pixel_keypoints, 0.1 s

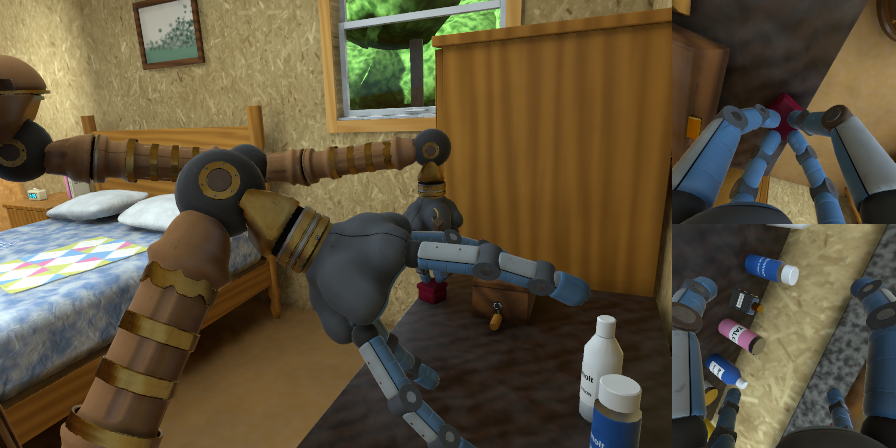R 139 111 444, 87 49 4, 35 -56 -75, 195, tips 0 -110 179, 109 0 179, 0 109 179, -109 0 179. L 219 111 1063, 6 96 27, -76 22 -61, 20, tips 0 20 179, 20 0 178, 0 -19 178, -19 0 178. Camera 473, -7 -96 -27

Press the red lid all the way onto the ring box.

Rt500500500i500500500m500500500r500500500 L594499502590578504599571500t500500500i500500501m500500501r499500501
